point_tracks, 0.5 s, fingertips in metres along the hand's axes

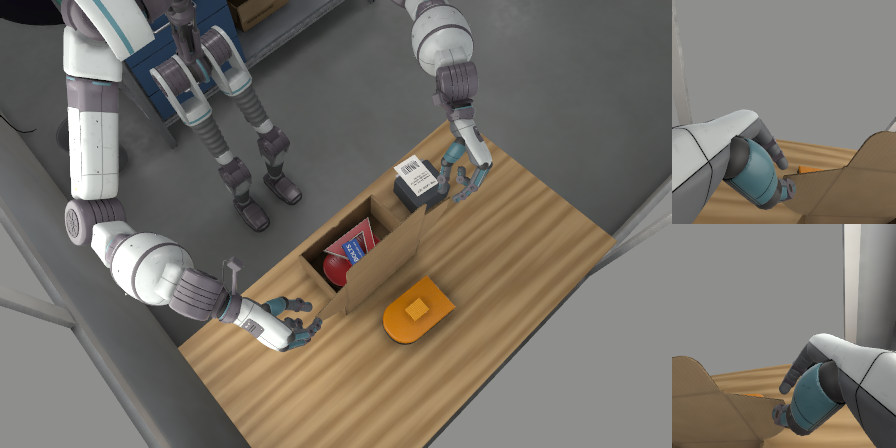R -57 201 1035, 66 -6 75, 49 79 -37, 8, tips 21 38 153, 24 77 155, 9 54 93. L 276 -79 1134, -38 81 45, -80 -53 27, 7, tips 22 -39 153, 23 -78 155, 9 -54 93. Base. Camera 1287, -5 -39 -92
0: (266.9, 327.5, 0.945)
1: (306.0, 309.7, 1.040)
2: (312.0, 320.6, 1.030)
3 thumb: (0.021, 0.038, 0.153)
4 index: (0.024, 0.077, 0.155)
5 middle: (0.009, 0.054, 0.093)
10: (475.8, 145.6, 1.080)
11: (445.3, 187.0, 1.138)
12: (455.0, 192.7, 1.131)
13 thumb: (0.022, -0.039, 0.153)
14 index: (0.023, -0.078, 0.155)
15 middle: (0.009, -0.054, 0.093)
base: (0.000, 0.000, 0.000)

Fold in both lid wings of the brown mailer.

0: (275.6, 324.8, 0.964)
1: (313.7, 308.4, 1.058)
2: (318.7, 317.4, 1.050)
3 thumb: (0.021, 0.039, 0.154)
10: (470.6, 155.0, 1.090)
11: (441.6, 196.1, 1.147)
12: (449.3, 200.7, 1.141)
13 thumb: (0.022, -0.040, 0.153)
14 index: (0.024, -0.077, 0.155)
15 middle: (0.008, -0.054, 0.093)
